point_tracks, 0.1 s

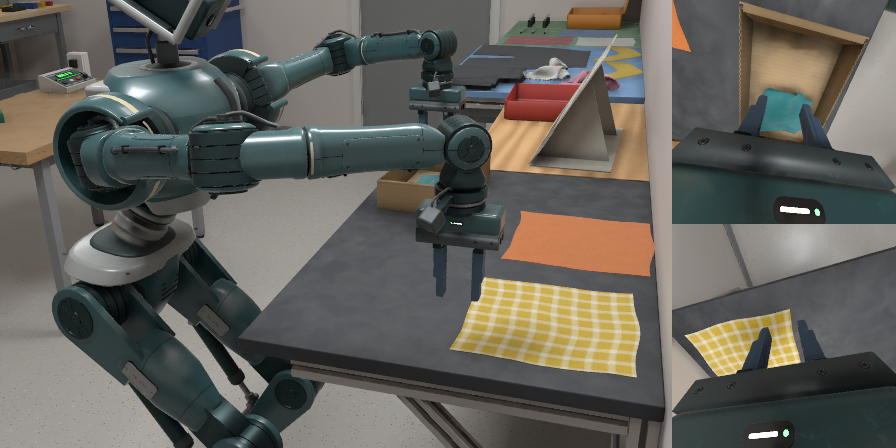R 169 89 1038, 4 93 37, -93 -10 34, 38. L 217 -176 1621, 3 93 37, -90 -13 41, 46. Base. Camera 1358, -4 -93 -37
0: (459.8, 206.3, 0.993)
1: (478.3, 290.3, 1.028)
2: (437.0, 284.8, 1.047)
10: (436.5, 85.9, 1.577)
11: (421.0, 140.0, 1.635)
12: (450.4, 142.6, 1.608)
base: (0.000, 0.000, 0.000)

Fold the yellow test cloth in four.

0: (460.4, 207.2, 0.992)
1: (478.8, 291.2, 1.027)
2: (437.5, 285.6, 1.047)
10: (436.9, 86.2, 1.576)
11: (421.3, 140.2, 1.634)
12: (450.7, 142.9, 1.607)
base: (0.021, -0.011, 0.003)
